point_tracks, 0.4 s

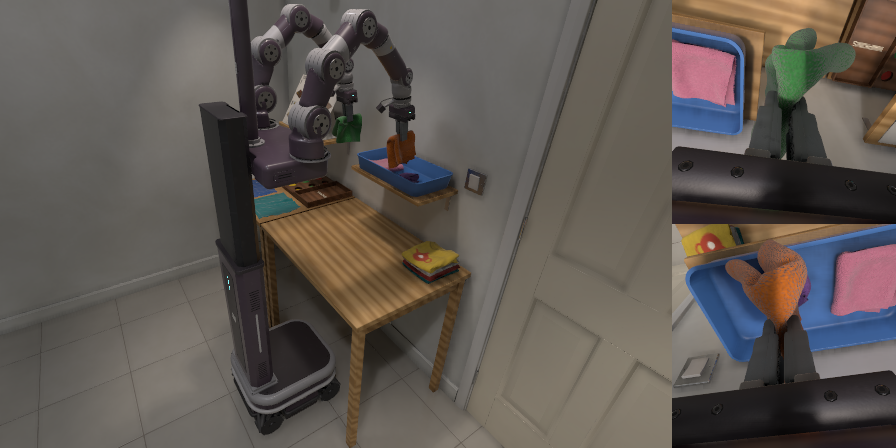R 255 -338 1442, 11 81 58, -55 -44 72, 9. L 55 -469 1653, 10 83 55, -54 -42 73, 12. Base. Camera 951, 2 -86 -50
0: (400.7, 104.9, 1.373)
1: (403.5, 136.7, 1.432)
2: (398.5, 134.7, 1.453)
10: (345.2, 89.4, 1.587)
11: (345.4, 116.4, 1.665)
12: (349.5, 117.9, 1.641)
base: (0.000, 0.000, 0.000)

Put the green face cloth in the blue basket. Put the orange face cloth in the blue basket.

0: (406.5, 106.1, 1.366)
1: (408.9, 137.7, 1.427)
2: (404.6, 136.0, 1.445)
10: (345.2, 89.4, 1.587)
11: (345.9, 116.5, 1.663)
12: (349.2, 117.8, 1.644)
